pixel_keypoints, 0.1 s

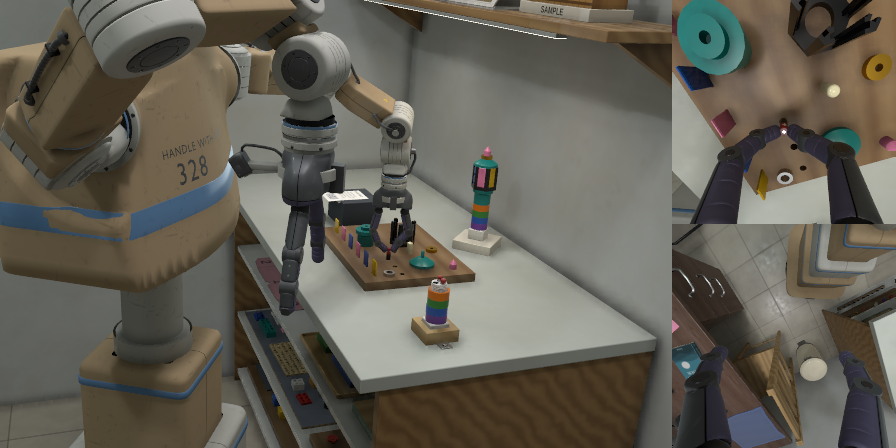R -36 57 867, -5 94 33, 20 -32 93, 126, tips 0 -74 146, 0 74 147. L 126 53 1799, -4 94 33, 100 5 0, 5, tips 0 11 145, 0 -11 146. Base. Camera 701, 5 -94 -34

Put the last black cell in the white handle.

R471422500451613500481540500 L555457499556530499549530499t500491496i500514493 B500500500
